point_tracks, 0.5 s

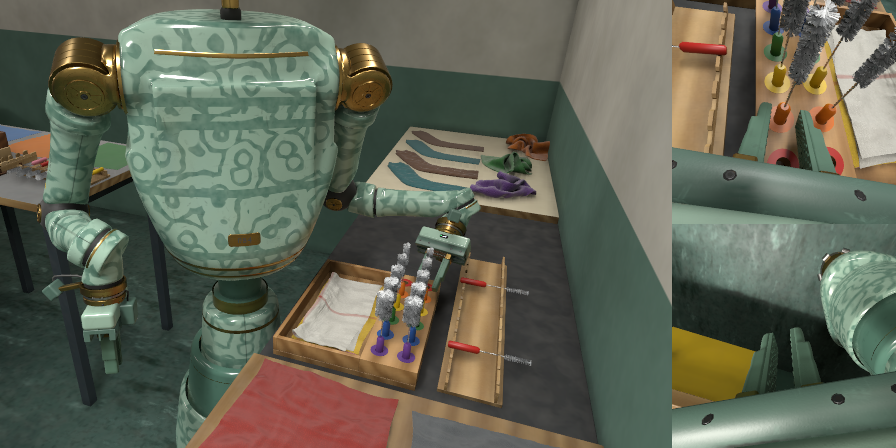R -380 236 856, -3 95 31, -19 -31 93, 15. L 198 127 1082, -43 82 -38, -86 -25 44, 26. Base. Camera 646, 5 -90 -43
0: (104.4, 297.5, 0.819)
1: (110.2, 366.9, 0.840)
2: (114.9, 355.4, 0.873)
10: (446.0, 235.9, 1.128)
11: (416.8, 278.6, 1.092)
12: (436.8, 285.0, 1.072)
base: (0.000, 0.000, 0.000)

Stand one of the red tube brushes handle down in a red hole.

10: (453.5, 224.4, 1.136)
11: (424.8, 266.4, 1.099)
12: (444.9, 272.6, 1.080)
base: (0.000, 0.000, -0.001)
